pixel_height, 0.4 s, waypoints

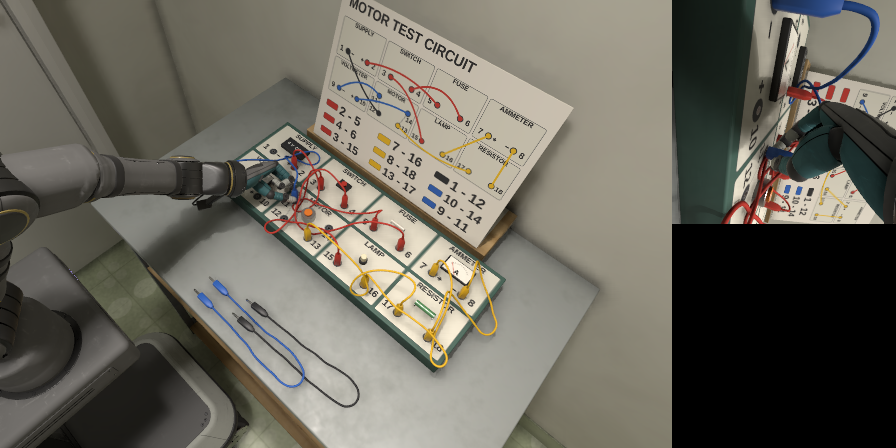R -55 696 508, 75 60 -26, 38 -8 92, 0, tips 7 31 103, 13 48 106, 5 37 53. Base. Camera 744, 4 84 54, 100 -4 0

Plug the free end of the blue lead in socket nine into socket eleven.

R292195050500500501505t502496500i499504500m500500500 B500500500
